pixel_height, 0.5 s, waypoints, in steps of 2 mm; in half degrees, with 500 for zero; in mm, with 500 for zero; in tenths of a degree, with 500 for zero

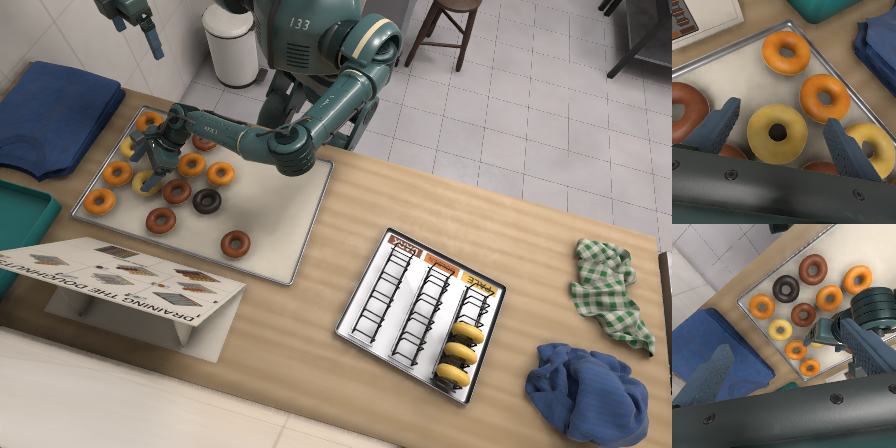R -370 631 708, 0 100 0, 78 0 -62, 110. L -420 888 526, -66 68 -32, -45 -1 89, 86. Base. Camera 1738, 8 91 41, 100 -9 0

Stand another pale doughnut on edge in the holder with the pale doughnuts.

R138038553 L145180405500500500500 B500500500
